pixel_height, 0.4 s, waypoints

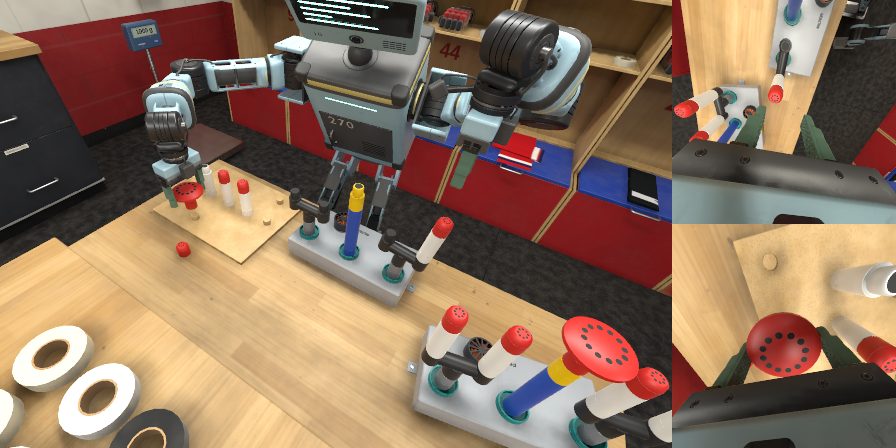R -386 597 710, 0 100 -1, 52 0 85, 87. L 250 313 471, 0 100 0, 53 0 85, 49. Base. Camera 705, 5 70 72, 100 -7 0

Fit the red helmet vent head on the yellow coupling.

R187193108500501501494 L462172392500499500500 B501531563
